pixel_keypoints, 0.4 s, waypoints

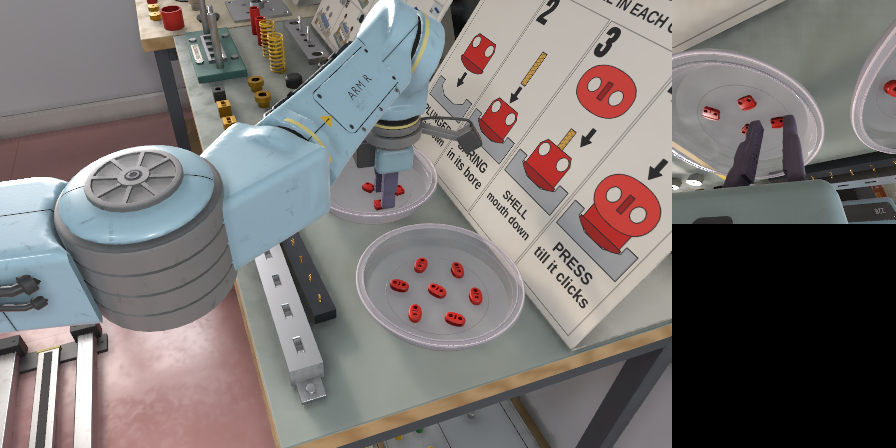R 64 -35 675, 2 75 66, 20 65 -74, 24. Base. Camera 445, -2 -75 -66

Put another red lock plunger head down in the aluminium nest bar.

R555342509545451508554482509 B500500500
